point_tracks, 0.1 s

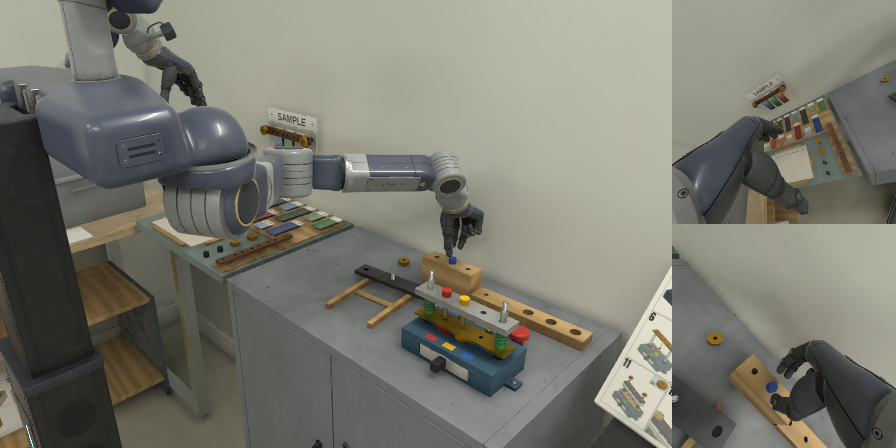R 261 50 1241, 2 92 40, 54 -34 77, 30, tips 15 24 124, 24 69 125, 6 70 125, -10 40 66, -21 40 59. L -346 -265 1256, 2 92 39, -54 34 -77, 96, tips 15 12 123, 21 -106 124, 4 -106 125, -13 -107 122, -28 -104 102. Base. Camera 1555, -2 -92 -40
0: (456.1, 195.0, 1.193)
1: (448.0, 249.8, 1.222)
2: (456.5, 241.3, 1.261)
3: (0.015, 0.024, 0.124)
4: (0.024, 0.069, 0.125)
5: (0.006, 0.070, 0.125)
6: (-0.010, 0.040, 0.066)
7: (-0.021, 0.040, 0.059)
10: (174.1, 50.2, 1.208)
11: (161.3, 110.5, 1.211)
12: (200.2, 101.2, 1.300)
13: (0.015, 0.012, 0.123)
14: (0.021, -0.106, 0.124)
15: (0.004, -0.106, 0.125)
16: (-0.013, -0.107, 0.122)
17: (-0.028, -0.104, 0.102)
base: (0.000, 0.000, 0.000)

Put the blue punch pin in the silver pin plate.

0: (456.1, 198.6, 1.196)
1: (448.1, 253.2, 1.224)
2: (456.4, 244.5, 1.264)
4: (0.024, 0.070, 0.125)
10: (174.1, 50.2, 1.208)
11: (161.3, 110.5, 1.211)
12: (200.2, 101.1, 1.300)
